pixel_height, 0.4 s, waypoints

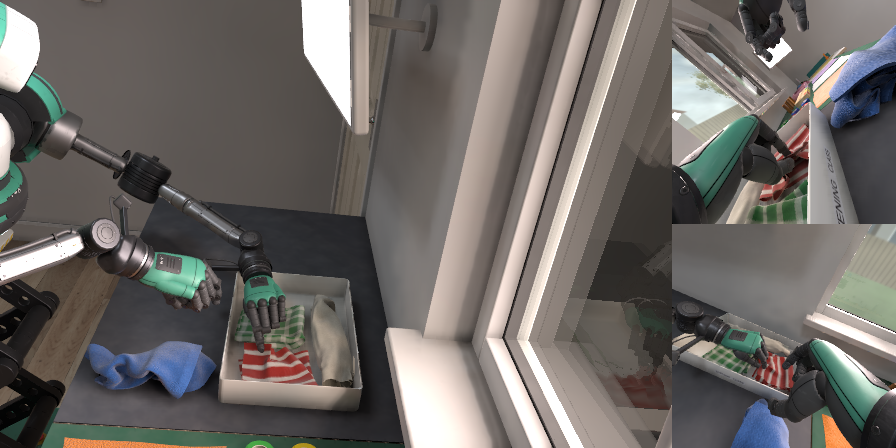R -158 641 946, 20 92 35, 97 -23 5, 32, tips 15 15 124, 15 79 126, 6 43 74, -9 41 66, -21 39 59. L -42 768 1009, 26 80 -54, -10 58 81, 0, tips 16 -38 124, 17 -53 125, 6 -45 62, -10 -43 56, -22 -42 51. Base. Camera 808, 6 44 90, 99 -13 0

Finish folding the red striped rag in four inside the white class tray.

R195300167501500500501t500500500i500500500m500500500r500500500l500500500 L261344039500500500500t502485494i502514493m500500500r500500500l501501501 B500499500
